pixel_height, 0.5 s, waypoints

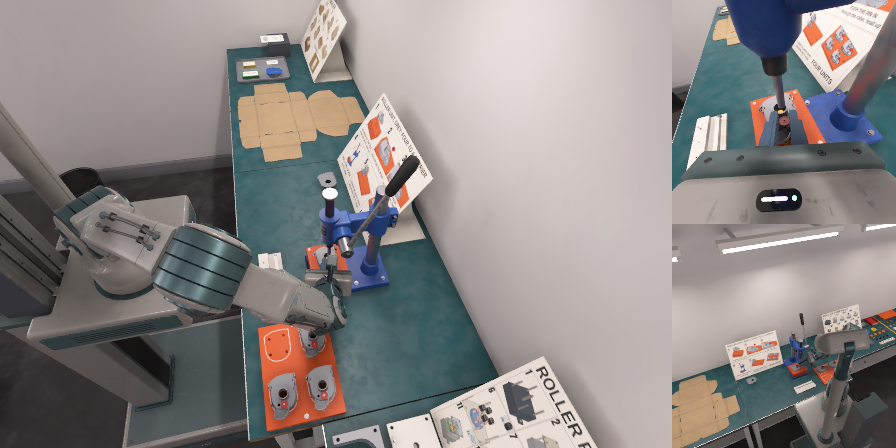R 1 795 520, 2 47 88, 100 1 -2, 14. Camera 888, 2 77 64, 100 -2 0

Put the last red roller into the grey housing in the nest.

R328263087500500500486
